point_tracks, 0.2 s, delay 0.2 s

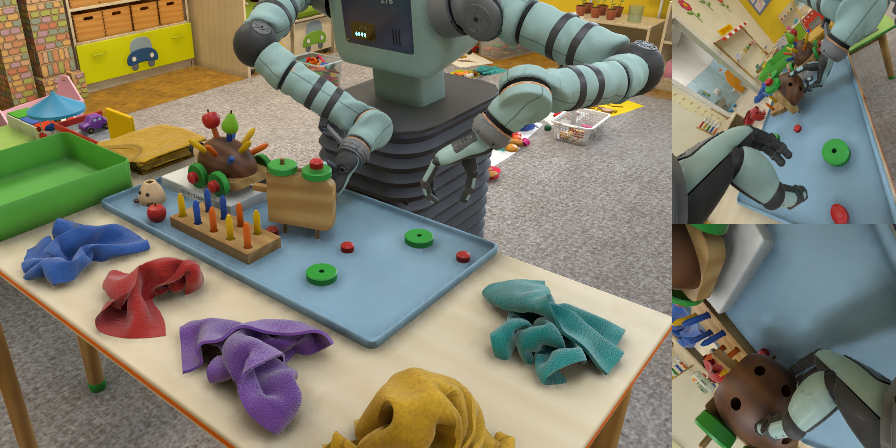R -44 -67 1236, -53 21 -82, -9 95 31, 34, tips 13 6 104, 14 68 105, 5 38 53. L 187 -46 1106, 0 88 48, 100 0 1, 36, tips 13 -15 105, 20 -64 105, 5 -63 105. Base. Camera 609, -1 -88 -47
0: (344.7, 176.5, 1.335)
1: (312.2, 172.6, 1.228)
2: (309.9, 200.8, 1.244)
3: (0.013, 0.006, 0.104)
4: (0.014, 0.068, 0.105)
5: (0.005, 0.038, 0.053)
10: (455.0, 126.2, 1.048)
11: (465.5, 195.1, 1.107)
12: (431.6, 195.2, 1.106)
13: (0.013, -0.015, 0.105)
14: (0.020, -0.064, 0.105)
15: (0.005, -0.063, 0.105)
base: (0.000, 0.000, 0.000)

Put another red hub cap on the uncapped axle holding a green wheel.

0: (344.7, 176.5, 1.334)
1: (311.9, 176.4, 1.230)
2: (310.2, 196.8, 1.242)
3: (0.015, 0.036, 0.098)
4: (0.015, 0.044, 0.101)
10: (471.6, 162.1, 1.069)
11: (482.0, 227.6, 1.127)
12: (449.0, 228.9, 1.124)
14: (0.020, -0.063, 0.105)
